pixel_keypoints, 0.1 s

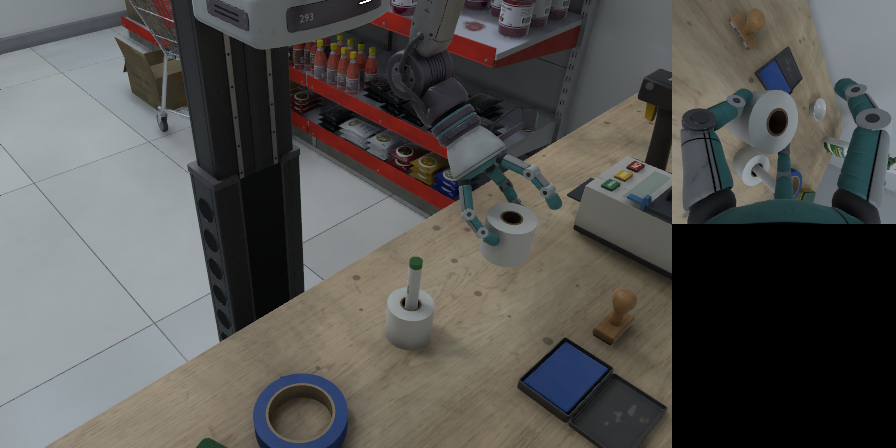R 231 -8 750, 54 84 -6, -40 19 -90, 80, tips 0 -41 123, 51 30 123, -35 20 126. Camera 627, 0 -79 -61

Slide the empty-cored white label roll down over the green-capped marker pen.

R626370497680479488672497505t500522495i500500500m524486493
